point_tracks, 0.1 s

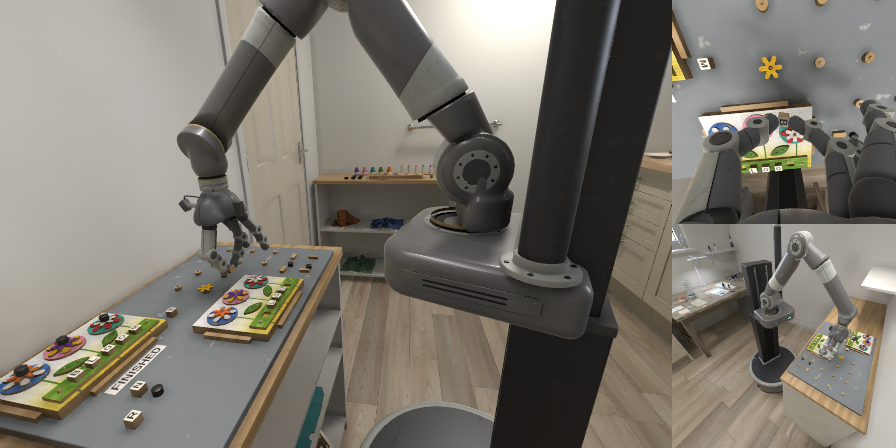R -253 90 726, 5 94 35, 36 -34 87, 12, tips 0 -20 176, 30 105 171, 0 16 177, -30 106 171. Base. Camera 401, -5 -95 -32
0: (218.7, 212.8, 0.684)
1: (223.6, 264.0, 0.712)
2: (232.6, 257.8, 0.740)
3: (0.000, -0.020, 0.176)
4: (0.030, 0.105, 0.171)
5: (0.000, 0.016, 0.177)
6: (-0.030, 0.106, 0.171)
base: (0.000, 0.000, 0.000)

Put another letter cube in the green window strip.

0: (225.0, 214.8, 0.652)
1: (233.3, 266.9, 0.685)
2: (235.6, 262.7, 0.704)
3: (0.000, -0.017, 0.175)
5: (0.000, 0.012, 0.176)
6: (-0.030, 0.105, 0.171)
